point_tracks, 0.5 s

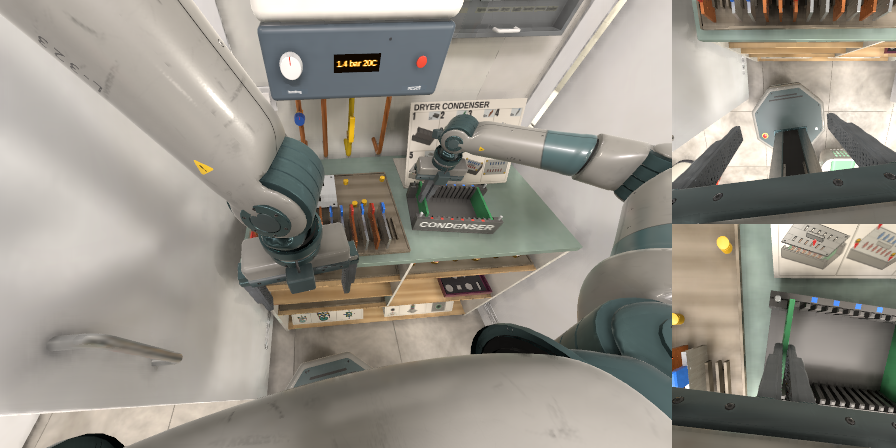R 297 -88 764, 1 49 87, 100 5 -4, 6. L -50 125 407, 0 60 80, 97 -18 13, 128. Camera 633, 0 -60 -80
0: (436.1, 172.9, 0.659)
1: (418.7, 196.8, 0.764)
2: (426.4, 197.2, 0.763)
10: (298.8, 260.9, 0.311)
11: (346.9, 283.4, 0.417)
12: (265.7, 301.3, 0.397)

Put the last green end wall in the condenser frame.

0: (433.9, 177.9, 0.674)
1: (417.9, 200.6, 0.779)
2: (423.8, 200.9, 0.778)
10: (298.8, 261.3, 0.311)
11: (347.0, 283.5, 0.417)
12: (265.7, 301.7, 0.397)
